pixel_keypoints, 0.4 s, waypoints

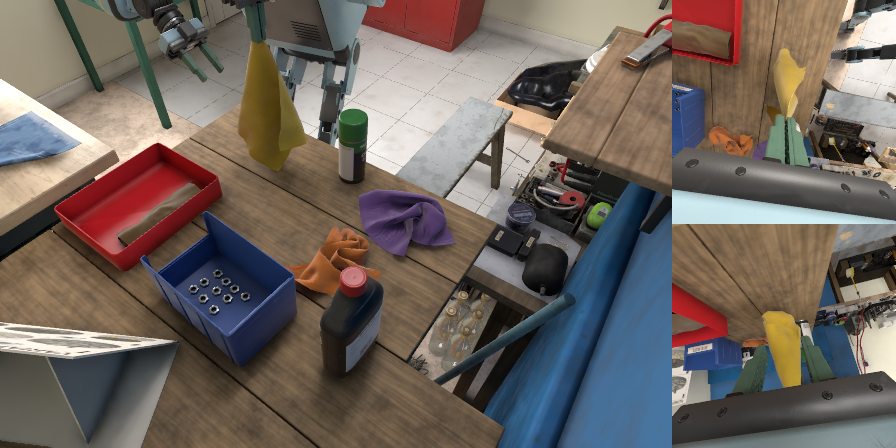R -307 -374 1102, 63 76 15, 61 -60 52, 43. L -153 -372 885, 1 66 75, 62 -59 51, 2. Base. Camera 750, -1 -66 -75

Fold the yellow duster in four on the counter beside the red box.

R342212500 L411125504423208502417213506 B500500500
